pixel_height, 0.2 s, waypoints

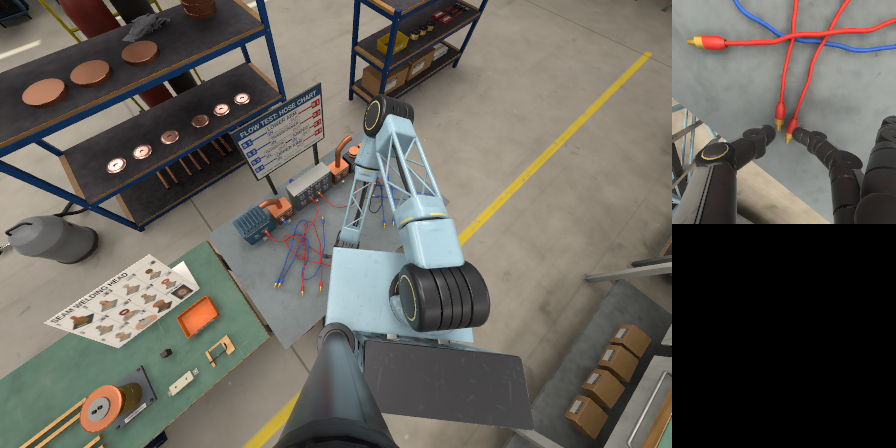R 45 1114 246, 0 100 0, 8 0 100, 21, tips 0 -23 176, 30 124 158, 0 21 178, -30 124 157. Base. Head 5 68. Camera 1180, 0 92 38, 100 0 0

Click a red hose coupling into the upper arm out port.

R344263051500500500501t500500500i500501499m500500500r500501500 B500500500 E499500
